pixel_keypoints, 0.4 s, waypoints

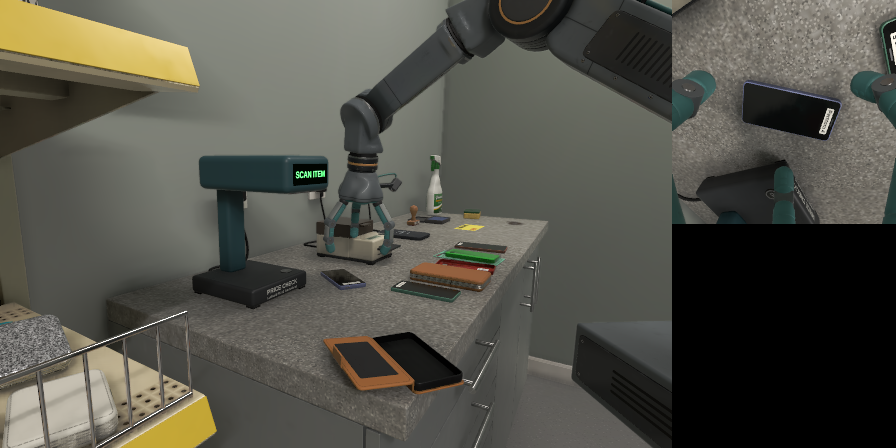R 43 36 820, -6 95 30, 3 30 -95, 107, tips 0 -62 147, 53 30 147, -53 30 147. Camera 248, 0 -99 -16

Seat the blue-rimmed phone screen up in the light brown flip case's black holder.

R507459509491523510515560519t500501500i500500500m500500500
